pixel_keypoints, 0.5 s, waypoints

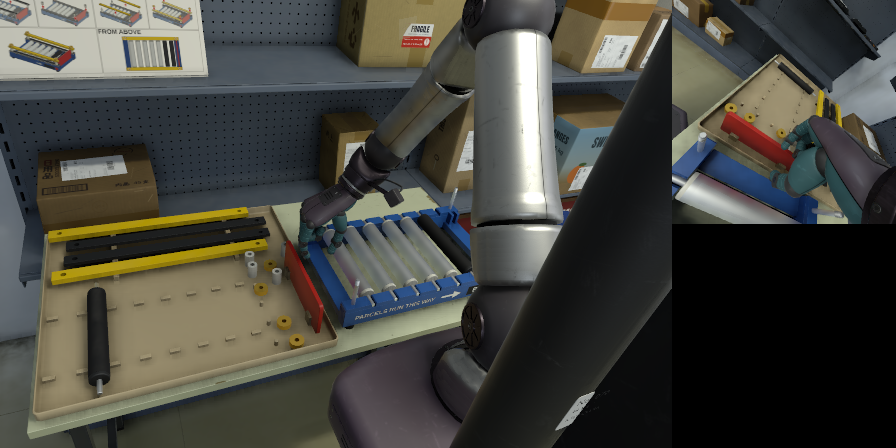R -33 52 936, -12 80 59, -92 14 -38, 22, tips 15 21 124, 15 72 126, 6 44 74, -10 40 66, -22 39 59. Base. Camera 710, 13 -80 -59

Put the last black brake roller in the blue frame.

R363496393378573403354580401t500500500i500499500m500500500r500500500l500500500
